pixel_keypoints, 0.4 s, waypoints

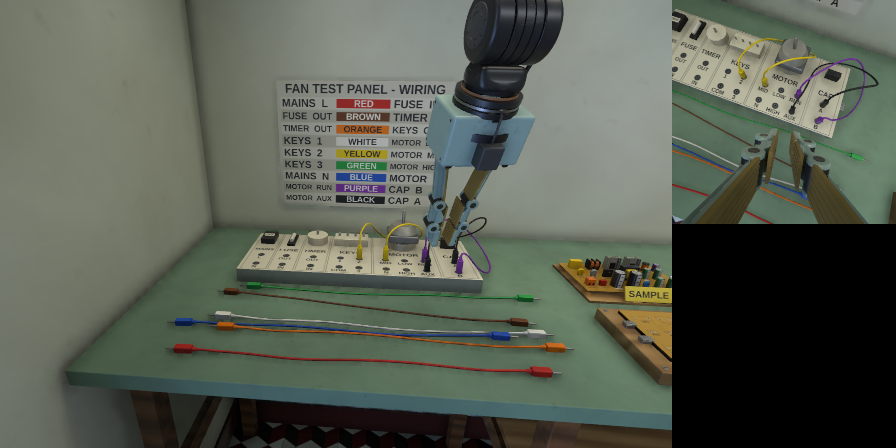R 196 14 667, -5 76 65, 99 -4 13, 20. Base. Camera 416, 1 -93 -36

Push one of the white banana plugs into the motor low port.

R633427491610525451629520463 B500500500
